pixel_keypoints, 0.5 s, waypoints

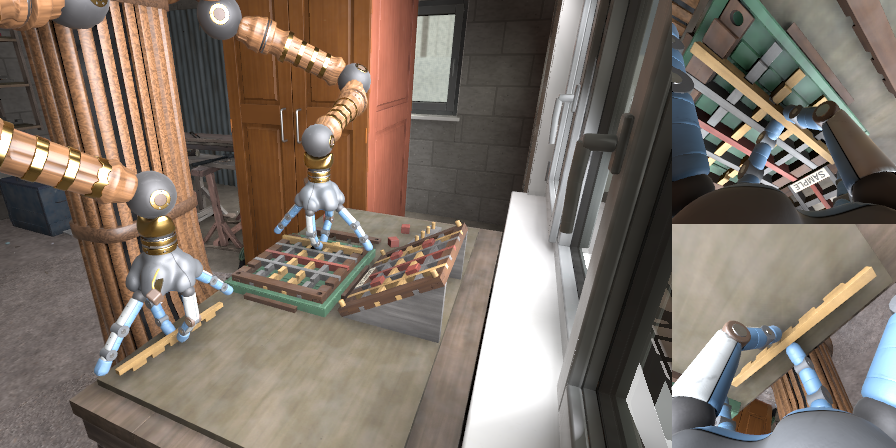R -318 212 790, 0 93 37, -86 -19 47, 16, tips 0 -17 178, 146 0 157, 0 18 179, -145 0 158. L -42 50 1111, 1 92 39, 42 -36 83, 5, tips 0 12 178, 140 0 163, 0 -13 178, -140 0 161. Base. Camera 531, -1 -93 -38

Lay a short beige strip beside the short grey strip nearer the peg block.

R329579498346661500334653500t500501500i500500500m500500500r500500500 L483469504485528500483531506t500476483i500500500m500535474r500500500
